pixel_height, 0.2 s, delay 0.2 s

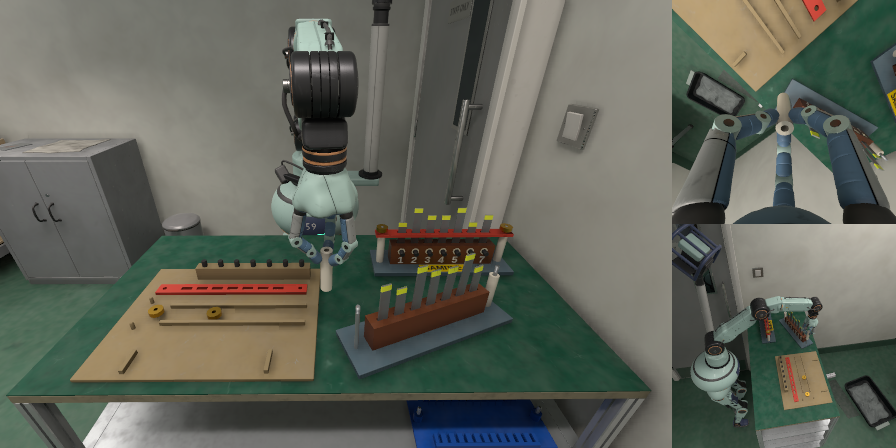R -15 277 419, 0 100 6, 93 -2 35, 14, tips 0 -15 145, 13 7 146, -13 7 146. Base. Camera 493, 0 47 88, 100 0 0

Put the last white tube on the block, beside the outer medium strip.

R357258215493498500486t500510495i486491491m514493492
